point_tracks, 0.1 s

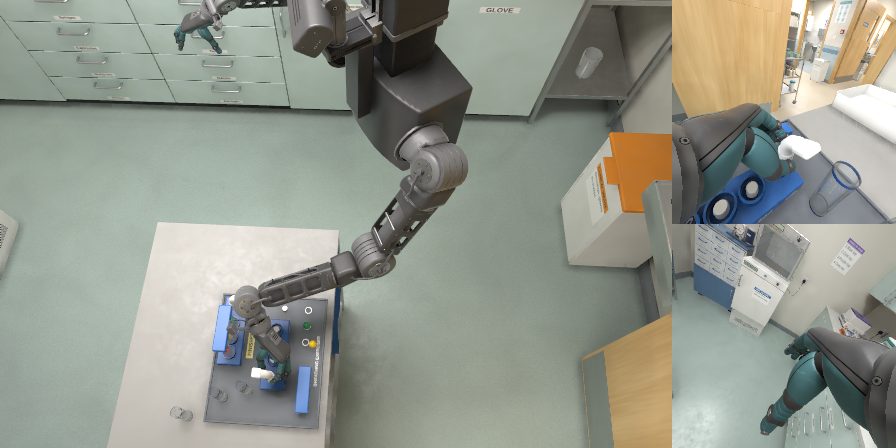R -414 -533 1617, -2 46 89, -99 -13 5, 96, tips 15 -12 123, 21 106 124, 4 106 125, -13 107 122. L -181 413 1452, -21 88 43, -93 -32 19, 16, tips 16 -31 124, 25 -60 125, 6 -64 125, -10 -43 56. Camera 1570, -3 -42 -91
0: (189.6, 15.2, 1.510)
1: (217.3, 49.2, 1.614)
2: (179.8, 44.8, 1.620)
3: (0.015, -0.012, 0.123)
4: (0.021, 0.106, 0.124)
5: (0.004, 0.106, 0.125)
6: (-0.013, 0.107, 0.122)
10: (275.8, 340.4, 1.400)
11: (262.6, 372.3, 1.456)
12: (274.7, 377.3, 1.449)
13: (0.016, -0.031, 0.124)
14: (0.025, -0.060, 0.125)
15: (0.006, -0.064, 0.125)
16: (-0.010, -0.043, 0.056)

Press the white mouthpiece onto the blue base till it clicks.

0: (189.5, 15.2, 1.510)
1: (217.2, 49.1, 1.614)
2: (179.8, 44.8, 1.619)
10: (276.1, 340.8, 1.404)
11: (265.3, 373.6, 1.458)
12: (272.5, 376.6, 1.454)
13: (0.019, -0.059, 0.113)
14: (0.021, -0.045, 0.119)
15: (0.006, -0.050, 0.118)
